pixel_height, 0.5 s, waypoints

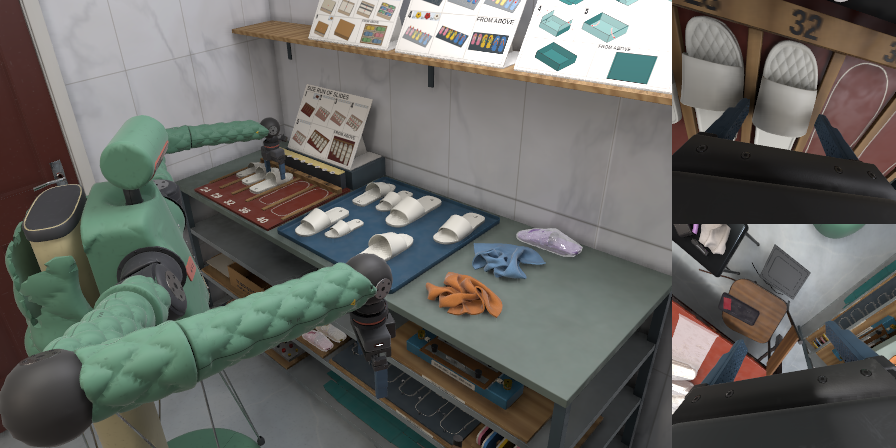R 10 768 798, 0 100 0, -23 0 97, 110. L -338 989 2244, -1 100 -1, 68 0 -73, 92. Base. Camera 1043, -4 49 87, 100 8 0

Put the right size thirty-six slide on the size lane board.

R371368275500500500500 L276156152500541499518 B500500500
